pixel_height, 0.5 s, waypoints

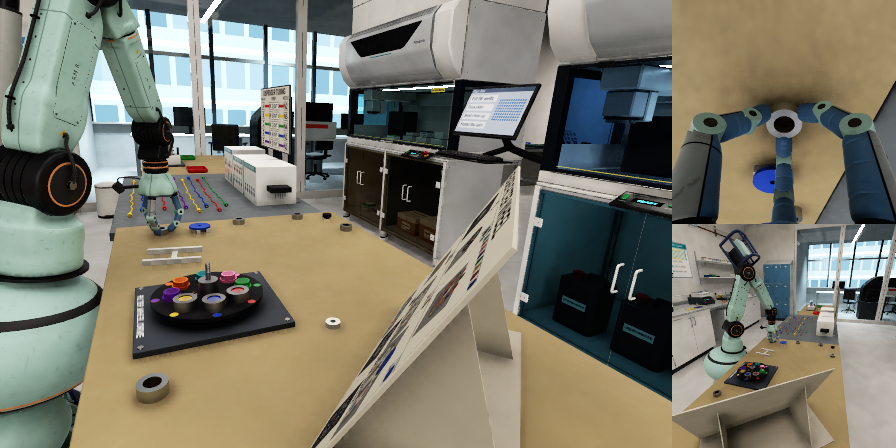R -455 310 1005, 0 100 1, -3 -1 100, 29, tips 0 -22 146, 20 11 146, -19 11 146. Base. Camera 328, 1 27 96, 100 -4 0

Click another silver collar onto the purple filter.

R163219042500500500485t500529483i464479472m536480471 B500500500
